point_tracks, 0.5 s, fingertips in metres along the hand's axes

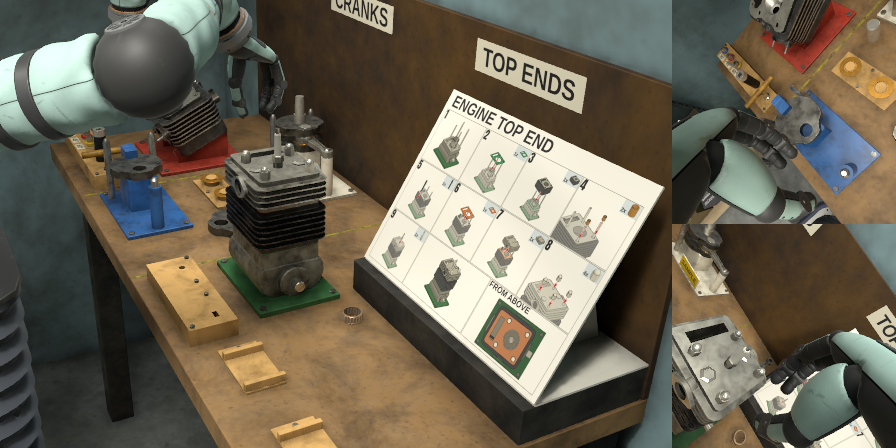R -112 -163 1160, -2 90 44, 70 -30 64, 28, tips 13 19 104, 20 60 105, 5 60 105. L -337 -235 1446, 17 98 6, 43 -2 -90, 32, tips 13 -16 105, 20 -61 105, 5 -62 105. Base. Camera 1477, 2 -90 -44
0: (252.4, 19.1, 1.107)
1: (240.9, 109.4, 1.145)
2: (267.5, 102.1, 1.176)
3 thumb: (0.013, 0.019, 0.104)
4 index: (0.020, 0.060, 0.105)
5 middle: (0.005, 0.060, 0.105)
10: (128.2, 18.3, 1.439)
11: (144.1, 84.8, 1.422)
12: (137.6, 89.8, 1.470)
13 thumb: (0.013, -0.016, 0.105)
14 index: (0.020, -0.061, 0.105)
15 middle: (0.005, -0.062, 0.105)
base: (0.000, 0.000, 0.000)

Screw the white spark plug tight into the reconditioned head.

0: (243.6, 18.7, 1.077)
1: (236.8, 112.8, 1.109)
2: (254.1, 102.9, 1.149)
4 index: (0.020, 0.059, 0.105)
13 thumb: (0.012, -0.016, 0.105)
14 index: (0.020, -0.061, 0.106)
